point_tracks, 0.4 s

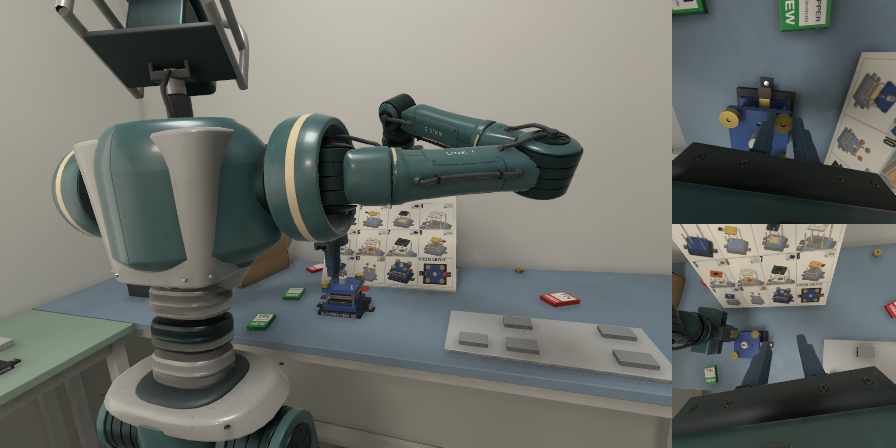R 153 -69 836, 13 76 63, 99 -4 -16, 36. L -6 132 979, 8 98 18, 47 -20 86, 23. Base. Camera 419, -8 -98 -20
0: (397.3, 150.1, 0.760)
1: (386.5, 195.0, 0.840)
2: (409.8, 193.9, 0.831)
10: (329.5, 228.3, 0.957)
11: (336.5, 267.2, 0.997)
12: (329.2, 272.0, 0.960)
base: (0.000, 0.000, 0.000)

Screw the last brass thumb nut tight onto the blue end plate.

0: (397.1, 150.1, 0.759)
1: (386.3, 195.0, 0.839)
2: (409.7, 193.8, 0.831)
10: (329.3, 228.0, 0.955)
11: (338.6, 268.4, 0.982)
12: (326.8, 270.4, 0.972)
